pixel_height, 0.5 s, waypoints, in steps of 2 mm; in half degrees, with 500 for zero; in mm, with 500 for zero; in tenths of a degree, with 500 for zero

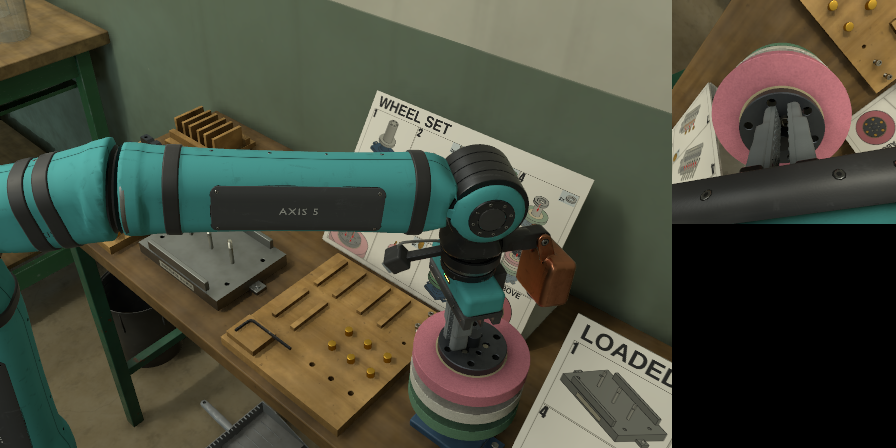R 152 637 570, 0 100 0, -25 0 97, 9. Base. Camera 1644, 0 62 78, 100 0 0

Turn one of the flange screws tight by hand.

R456330504500628500498 B500500500
